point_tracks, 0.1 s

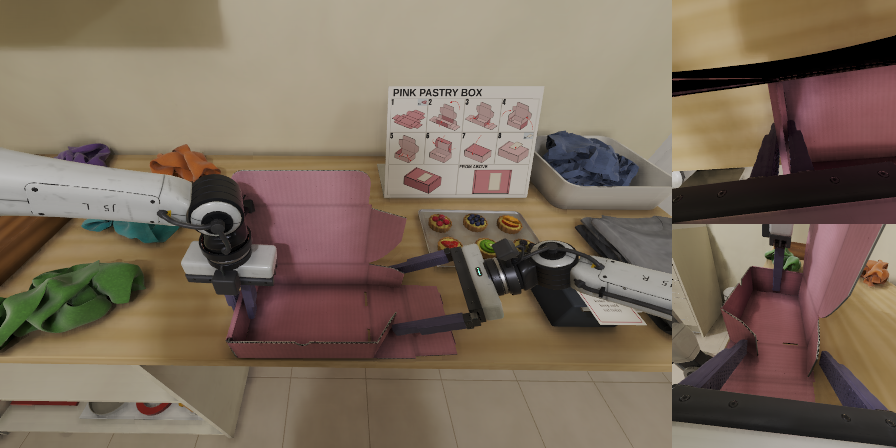R 118 142 535, -88 30 37, 7 -68 73, 117. L -171 163 524, -9 72 69, 100 6 6, 13. Base. Camera 505, 0 -73 -69
0: (461.1, 282.6, 0.491)
1: (399.7, 330.6, 0.485)
2: (393.1, 267.8, 0.585)
10: (234.2, 270.8, 0.442)
11: (253.4, 309.2, 0.525)
12: (235.8, 308.4, 0.523)
base: (0.000, 0.000, 0.000)

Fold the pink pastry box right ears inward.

0: (455.7, 285.5, 0.487)
1: (396.2, 331.4, 0.485)
2: (387.2, 278.4, 0.567)
10: (235.5, 274.5, 0.449)
11: (251.8, 312.4, 0.531)
12: (235.9, 311.5, 0.529)
